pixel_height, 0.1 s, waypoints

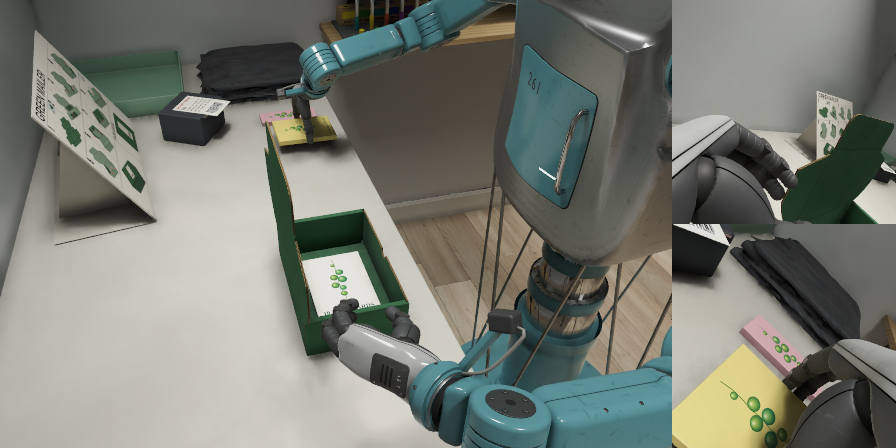R -83 682 1226, -1 100 1, -28 -2 96, 89, tips 15 -8 124, 21 95 125, 4 95 125. L 35 500 465, 1 38 92, 100 8 -5, 31, tips 15 -24 124, 21 -69 125, 4 -70 125. Base. Camera 722, -1 62 78, 100 1 0

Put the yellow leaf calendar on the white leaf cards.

R303124044500499500486t500524503i500485501m500491500 L371312221500501500501t500500500i500500500m500500500 B501500500
